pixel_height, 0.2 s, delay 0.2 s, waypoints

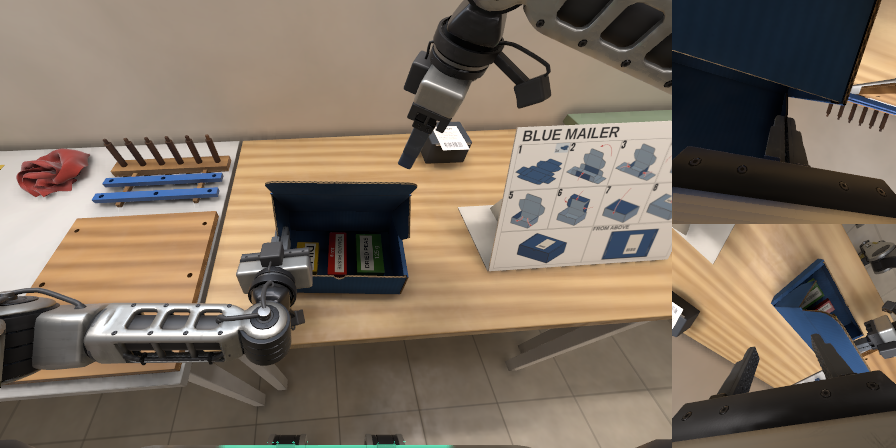R 121 245 348, -11 98 17, -46 11 -88, 70. L -103 420 304, -6 29 96, -99 6 -8, 2. Base. Head 0 52. Camera 541, 0 79 62, 100 0 0

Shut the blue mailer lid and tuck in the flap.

R349145289490472491500 L281234120499499500498 B500500500 E502497
